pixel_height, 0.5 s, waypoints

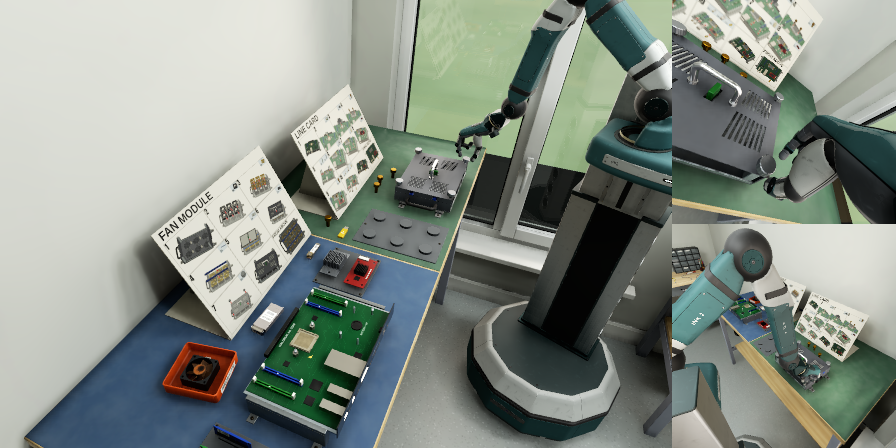R 455 764 1360, 0 100 0, -73 0 68, 19, tips 16 23 124, 15 70 125, 6 43 74. Base. Camera 832, 0 62 79, 100 0 0

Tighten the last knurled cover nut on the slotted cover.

R459156068500494499498t501503500i500501500m500500500 B500500500
